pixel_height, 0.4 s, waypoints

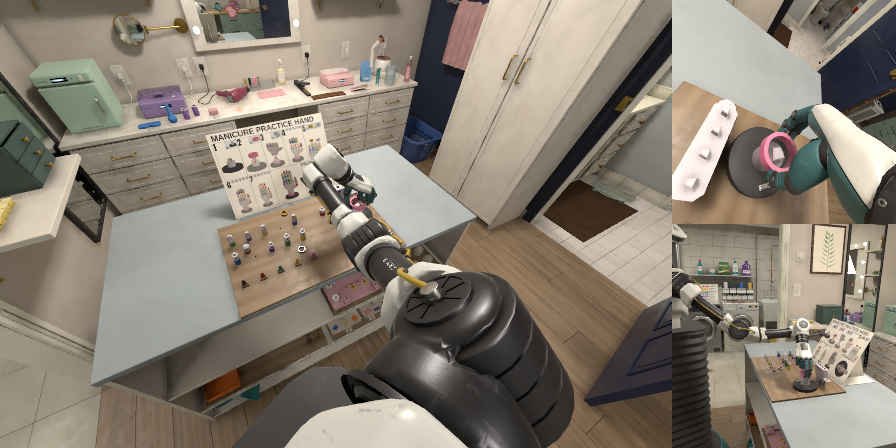R 85 591 660, 0 100 -1, 96 0 27, 51, tips 15 14 124, 24 80 125, 6 80 125, -10 42 56, -22 42 51. Base. Head -48 46. Camera 677, 1 73 68, 100 -1 0

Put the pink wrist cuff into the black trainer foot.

R356205068500500500485t501517497i499490499m500492499r500500501l501499501 B500500500 E501500
